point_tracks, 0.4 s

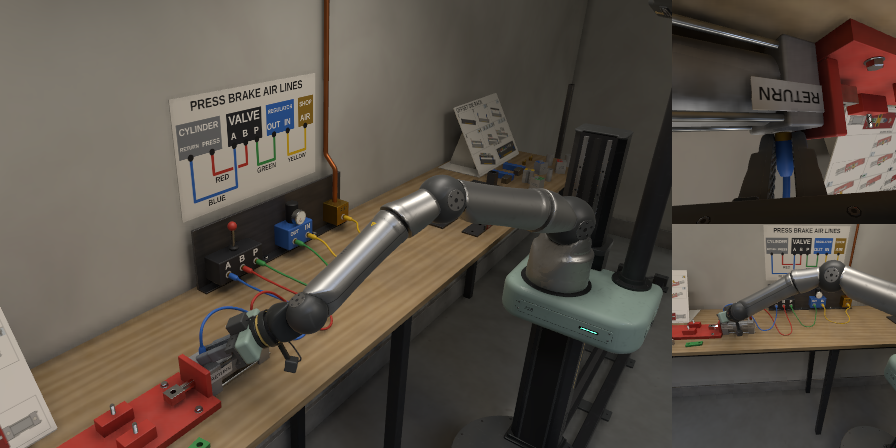R -250 251 1041, -88 40 24, -6 42 -91, 13. Camera 1598, 2 -91 -42
0: (257.8, 331.7, 1.012)
1: (206.9, 348.5, 1.056)
2: (202.2, 359.4, 1.026)

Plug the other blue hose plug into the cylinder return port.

0: (266.3, 326.5, 1.005)
1: (216.0, 341.5, 1.056)
2: (209.4, 357.3, 1.012)
